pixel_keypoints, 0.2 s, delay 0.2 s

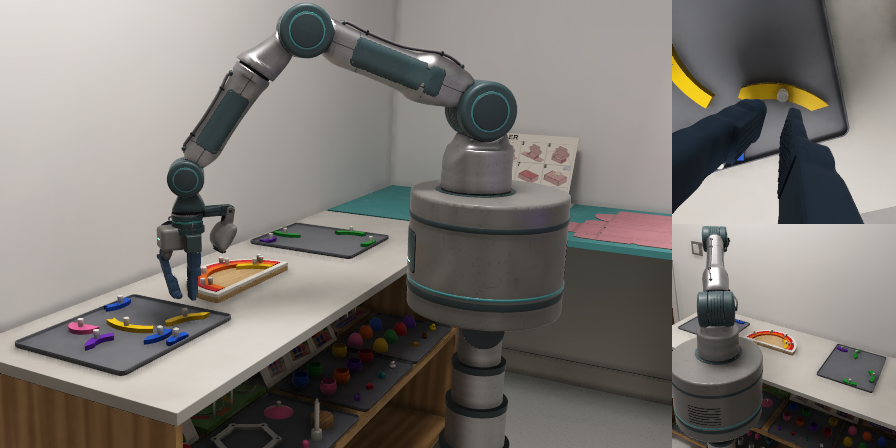R -308 146 1571, -2 97 23, 88 -9 46, 18. Base. Camera 1332, 2 -97 -23

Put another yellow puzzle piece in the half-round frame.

R352526503 B500500500
